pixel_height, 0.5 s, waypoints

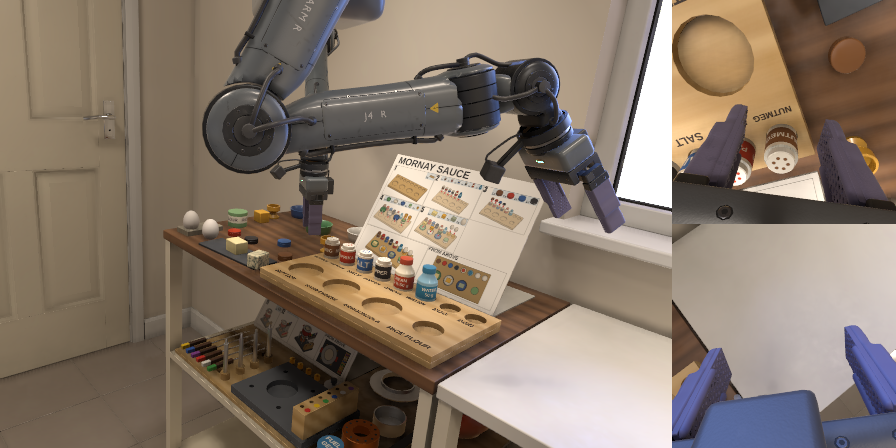R 370 158 717, 61 79 9, 25 -8 -96, 94. L -28 346 1180, 4 100 1, -25 0 97, 57. Base. Camera 453, 2 27 96, 100 -9 0

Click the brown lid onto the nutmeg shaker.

R584212294500500500500 L286233066498487504500 B500500500
